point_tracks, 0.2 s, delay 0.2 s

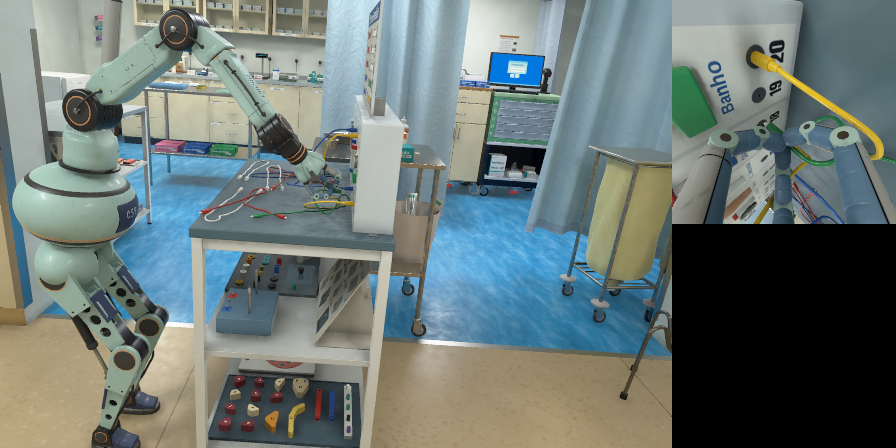R -10 -96 1466, 59 58 56, -79 30 53, 2, tips 0 -6 131, 10 2 133, -10 4 134. Base. Camera 1336, 7 -94 -33
0: (305.5, 163.1, 1.399)
1: (334.4, 188.5, 1.461)
2: (328.4, 191.0, 1.472)
3: (0.000, -0.006, 0.131)
4: (0.010, 0.002, 0.133)
5: (-0.010, 0.004, 0.134)
base: (0.000, 0.000, 0.000)

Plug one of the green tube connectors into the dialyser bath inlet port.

0: (312.3, 164.2, 1.420)
1: (340.0, 189.0, 1.484)
2: (334.5, 191.3, 1.495)
3: (0.000, -0.001, 0.128)
4: (-0.003, -0.002, 0.125)
5: (0.003, -0.002, 0.125)
